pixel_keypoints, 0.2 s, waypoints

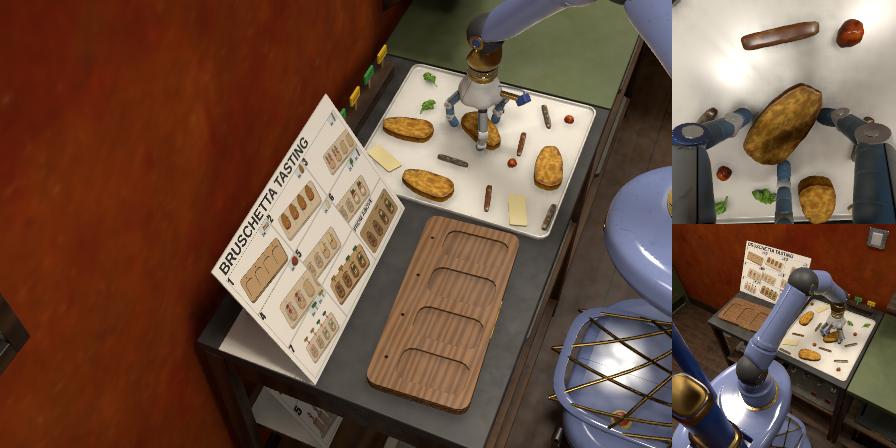R 297 -203 1780, 6 62 78, -84 45 -29, 82, tips 0 -49 146, 42 24 146, -42 24 146. Base. Camera 1309, -7 -62 -78

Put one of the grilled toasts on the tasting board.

R643294501656344500623370502t500509496i492496496m507496496
